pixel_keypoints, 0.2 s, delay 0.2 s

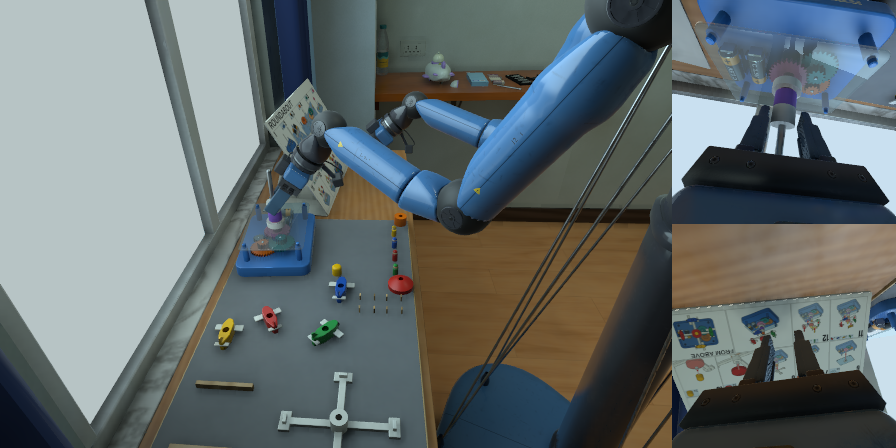R 60 -207 1271, -73 56 40, -3 56 -83, 30. L -142 -49 977, -57 65 50, -9 56 -83, 41. Base. Camera 1502, -4 -83 -55

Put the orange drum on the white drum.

L466401490 B500500500
